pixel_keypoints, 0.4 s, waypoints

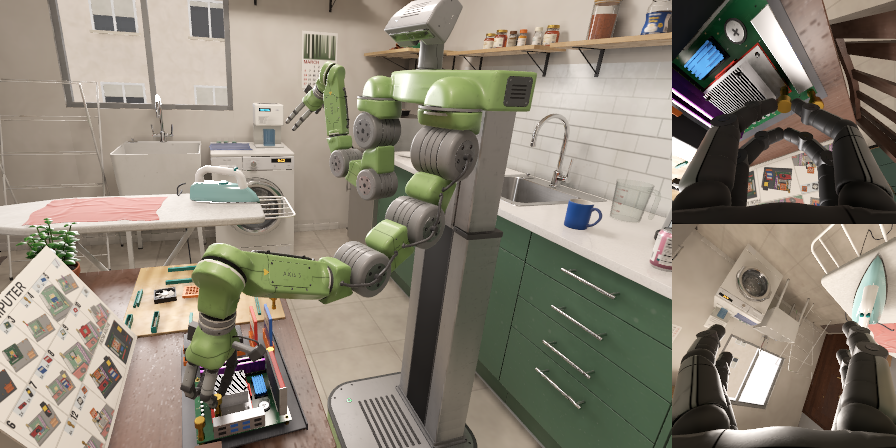R -131 -430 1599, -47 34 81, -56 59 -58, 126, tips 18 -74 147, 18 74 147, -18 74 147, -18 -74 147. L -231 304 727, -21 91 36, -26 31 -92, 12, tips 19 14 147, 18 -14 147, -18 -6 143, -18 6 143. Base. Camera 1381, 4 -94 -34

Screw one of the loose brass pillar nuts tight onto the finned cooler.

R479311500t500500500m500500500r500500500 L377671495373744530385741499t500490496i500513495m500504498r500496498 B500500500
